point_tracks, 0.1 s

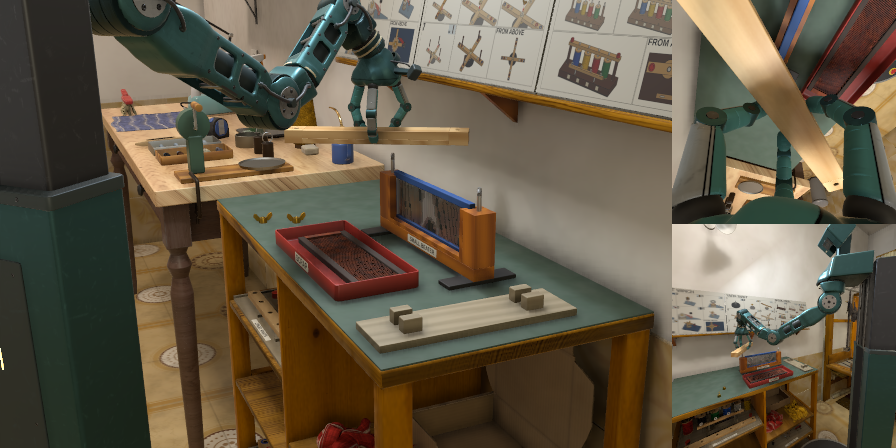R 80 -179 1521, 3 95 30, -95 11 -28, 46, tips 0 -29 151, 32 19 152, -24 14 150. Base. Camera 481, -3 -96 -29
0: (375.4, 68.5, 1.485)
1: (391.7, 129.6, 1.530)
2: (360.2, 132.3, 1.511)
3: (0.000, -0.029, 0.151)
4: (0.032, 0.019, 0.152)
5: (-0.024, 0.014, 0.150)
base: (0.000, 0.000, 0.000)

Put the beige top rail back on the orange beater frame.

0: (393.1, 69.5, 1.449)
1: (406.9, 132.9, 1.486)
2: (380.4, 133.9, 1.484)
3: (0.000, -0.022, 0.148)
4: (0.014, 0.008, 0.146)
5: (-0.014, 0.008, 0.146)
